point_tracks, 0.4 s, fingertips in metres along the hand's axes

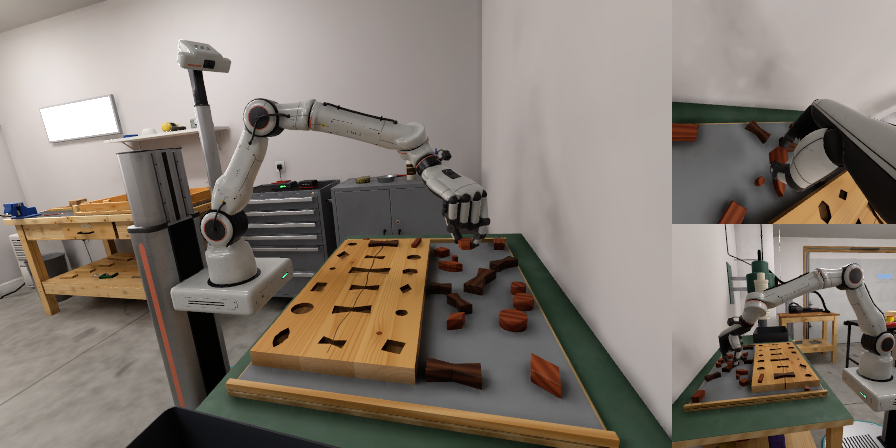R 329 34 850, 16 97 20, 52 9 -85, 16, tips 22 41 176, 22 92 177, 9 64 89, -14 61 79, -31 59 72. Base. Camera 369, -10 -96 -25
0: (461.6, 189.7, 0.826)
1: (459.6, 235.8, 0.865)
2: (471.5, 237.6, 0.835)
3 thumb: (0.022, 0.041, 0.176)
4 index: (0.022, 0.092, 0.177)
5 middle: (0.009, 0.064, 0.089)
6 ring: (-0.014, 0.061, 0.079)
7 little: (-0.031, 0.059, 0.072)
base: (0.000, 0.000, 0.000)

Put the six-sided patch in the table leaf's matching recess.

0: (426.6, 196.6, 0.795)
1: (427.9, 244.5, 0.829)
2: (433.7, 246.0, 0.810)
3 thumb: (0.023, 0.052, 0.173)
4 index: (0.024, 0.081, 0.175)
7 little: (-0.030, 0.059, 0.073)
